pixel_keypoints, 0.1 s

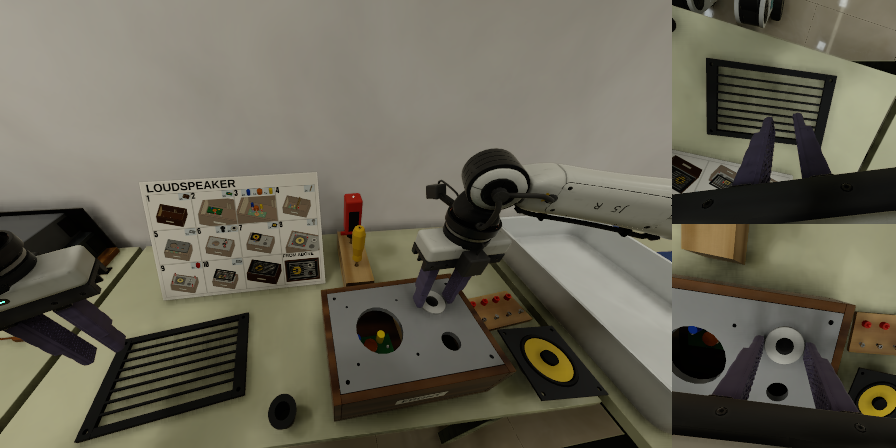R 193 144 443, 0 77 63, 99 -9 12, 52. L -349 183 334, 0 77 63, -86 32 -39, 24. Base. Camera 1305, 0 -77 -63

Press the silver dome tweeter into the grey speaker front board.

R617545500584610503609605498 B500500500
